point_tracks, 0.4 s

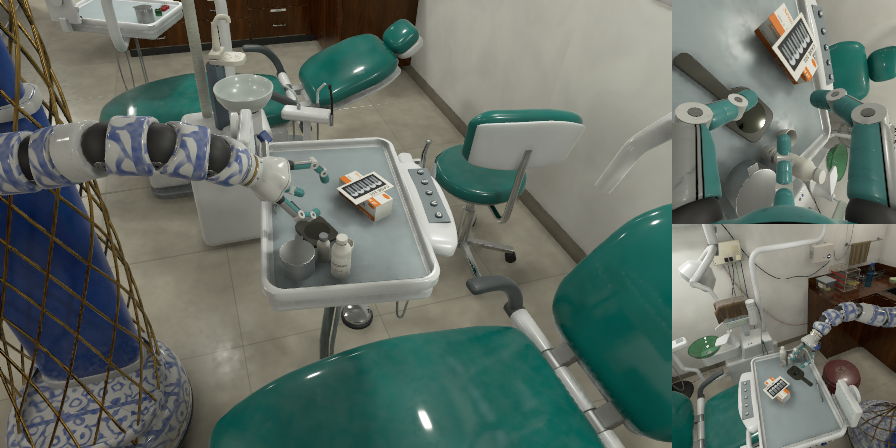R -49 -60 986, 67 22 70, 69 14 -71, 62, tips 0 -39 146, 34 20 146, -34 20 146. Camera 717, 2 -74 -67
0: (264.5, 175.8, 0.902)
1: (297.6, 191.3, 1.015)
2: (324.5, 195.1, 0.957)
3: (0.000, -0.039, 0.146)
4: (0.034, 0.020, 0.146)
5: (-0.034, 0.020, 0.146)

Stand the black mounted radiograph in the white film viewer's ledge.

0: (270.0, 182.1, 0.929)
1: (302.2, 192.4, 1.043)
2: (329.1, 194.2, 0.986)
3: (0.000, -0.040, 0.146)
4: (0.034, 0.019, 0.147)
5: (-0.034, 0.019, 0.147)
